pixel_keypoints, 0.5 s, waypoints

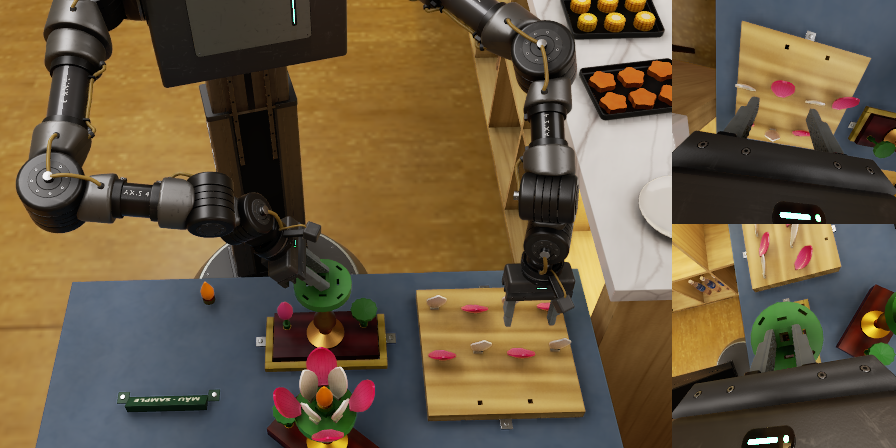R -26 94 1453, 59 49 64, 3 78 -62, 23. L 344 167 1448, 2 72 70, -100 3 0, 67. Base. Camera 1382, -2 -63 -78

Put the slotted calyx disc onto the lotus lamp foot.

R444537507485572505486598508 L702570500 B500500500
